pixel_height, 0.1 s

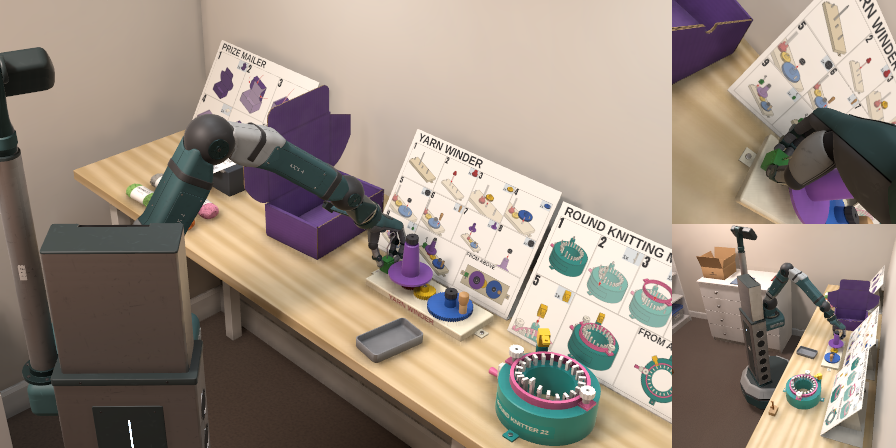R 123 1260 1909, 7 99 -10, 80 0 60, 20, tips 16 27 124, 21 60 125, 4 63 125. Base. Camera 1313, 0 52 85, 100 0 0

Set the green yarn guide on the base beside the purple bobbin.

R386259051500500500486t502515496i499489496m500497499
